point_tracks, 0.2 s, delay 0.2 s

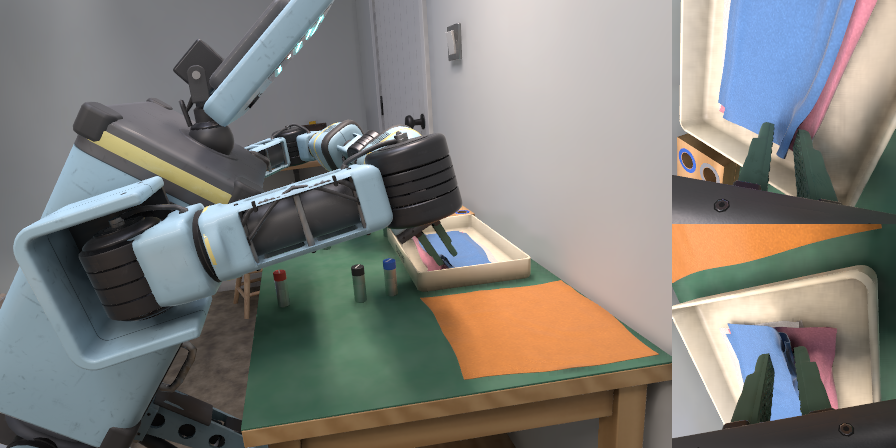R 206 57 931, 57 78 27, -82 57 9, 20. L 189 3 1127, 57 78 26, -82 57 9, 20. Base. Camera 1178, -11 -96 -27
0: (409.9, 203.2, 0.899)
1: (452.2, 247.1, 0.929)
2: (434.4, 259.0, 0.933)
10: (389.0, 182.6, 1.096)
11: (410.0, 229.3, 1.129)
12: (424.4, 219.5, 1.126)
base: (0.000, 0.000, 0.000)

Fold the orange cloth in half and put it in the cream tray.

0: (403.8, 194.3, 0.892)
1: (446.7, 238.7, 0.923)
2: (428.9, 250.8, 0.926)
10: (384.1, 175.0, 1.090)
11: (405.4, 222.1, 1.123)
12: (419.8, 212.3, 1.120)
